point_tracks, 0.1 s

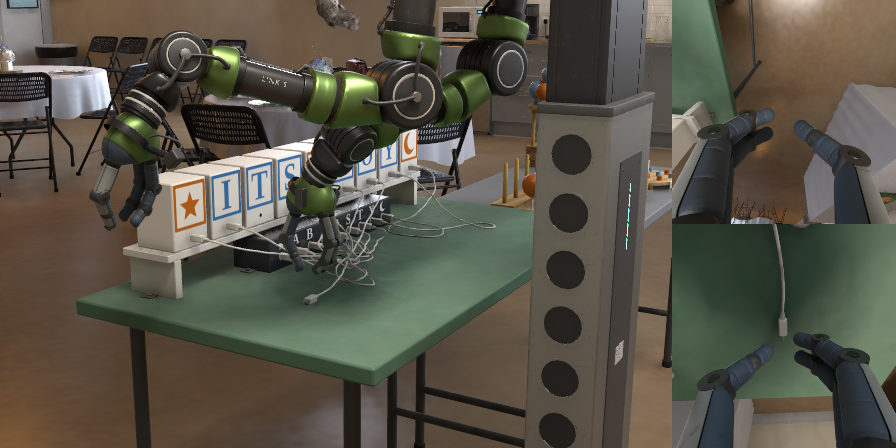R -46 68 1645, -2 99 11, 90 7 -44, 22, tips 0 -20 146, 12 19 147, -12 18 147. L -306 -11 1346, -21 91 37, -53 21 -82, 21, tips 0 19 146, 12 -19 146, -12 -19 146. Base. Camera 1328, -1 -97 -24
0: (310.1, 193.6, 1.632)
1: (298.4, 261.3, 1.654)
2: (319.5, 263.3, 1.636)
3: (0.000, -0.020, 0.146)
4: (0.012, 0.019, 0.147)
5: (-0.012, 0.018, 0.147)
10: (131.4, 136.1, 1.302)
11: (109.6, 218.1, 1.329)
12: (130.3, 212.3, 1.363)
13: (0.000, 0.019, 0.146)
14: (0.012, -0.019, 0.146)
15: (-0.012, -0.019, 0.146)
base: (0.000, 0.000, 0.000)

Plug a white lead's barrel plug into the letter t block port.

0: (311.3, 199.9, 1.636)
1: (300.2, 267.2, 1.660)
2: (321.1, 269.3, 1.641)
3: (0.000, -0.021, 0.145)
10: (131.0, 136.4, 1.302)
11: (109.2, 218.4, 1.329)
12: (130.0, 212.5, 1.363)
13: (0.000, 0.020, 0.146)
14: (0.012, -0.019, 0.147)
15: (-0.012, -0.019, 0.147)
